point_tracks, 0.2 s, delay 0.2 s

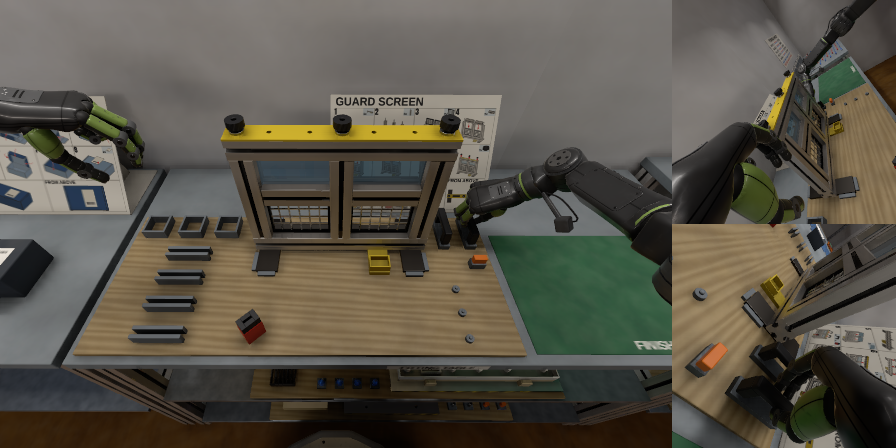R 330 -9 750, 0 41 91, -100 -1 0, 13, tips 15 34 124, 24 61 125, 6 62 125, -10 40 58, -21 39 53. L -321 -86 453, 32 53 79, -88 46 5, 43, tips 15 -18 125, 24 -76 125, 6 -75 125, -10 -41 66, -22 -39 60. Base. Head 0 49. Camera 626, 0 -66 -75
0: (493.8, 195.2, 0.641)
1: (477.4, 219.4, 0.750)
2: (463.8, 219.3, 0.750)
3: (0.015, 0.034, 0.124)
4: (0.024, 0.061, 0.125)
5: (0.006, 0.062, 0.125)
6: (-0.010, 0.040, 0.058)
7: (-0.021, 0.039, 0.053)
10: (25.3, 94.2, 0.359)
11: (97.7, 174.4, 0.454)
12: (134.2, 154.1, 0.452)
13: (0.015, -0.018, 0.125)
14: (0.024, -0.076, 0.125)
15: (0.006, -0.075, 0.125)
16: (-0.010, -0.041, 0.066)
17: (-0.022, -0.039, 0.060)
base: (0.000, 0.000, 0.000)
head: (0.000, 0.849)

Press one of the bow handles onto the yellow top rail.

0: (494.5, 194.7, 0.639)
1: (475.3, 219.0, 0.749)
2: (467.0, 218.9, 0.749)
3: (0.017, 0.049, 0.118)
4: (0.023, 0.053, 0.122)
5: (0.006, 0.055, 0.122)
6: (-0.010, 0.042, 0.056)
7: (-0.021, 0.041, 0.051)
10: (25.2, 94.3, 0.359)
11: (97.6, 174.4, 0.455)
12: (134.3, 154.0, 0.452)
16: (-0.010, -0.041, 0.065)
17: (-0.021, -0.039, 0.059)
base: (0.000, 0.000, -0.001)
